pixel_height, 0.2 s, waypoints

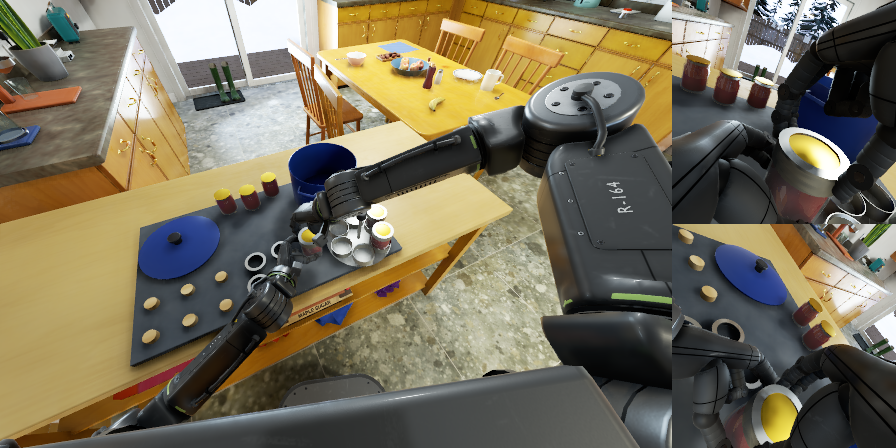R -64 456 321, 2 100 -1, -83 2 55, 48, tips 13 9 104, 20 69 106, 5 71 105, -8 36 47, -18 35 43. L -65 501 322, 68 46 58, 65 0 -76, 47, tips 12 -9 104, 20 -69 105, 5 -69 105, -8 -34 51, -17 -33 46. Base. Camera 583, 0 79 62, 100 0 0

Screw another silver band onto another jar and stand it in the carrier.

R308234129502562502485t503540487i498478496m500478493r500500500l500500500 L310245083500464500486t502490500i500502500m500503500r500500499l500500498 B500500500
